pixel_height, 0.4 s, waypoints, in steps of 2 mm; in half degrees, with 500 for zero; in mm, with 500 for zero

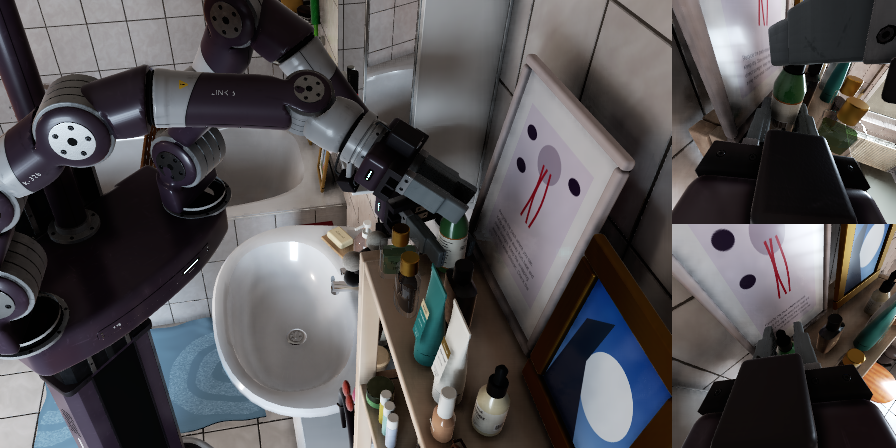R 149 490 603, 84 38 -39, -43 0 -90, 28. L 150 569 604, 44 9 -89, -90 0 -45, 35. Camera 2066, 0 66 75, 100 0 0

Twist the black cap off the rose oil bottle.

R458200788500509500482 L451247748500500500485
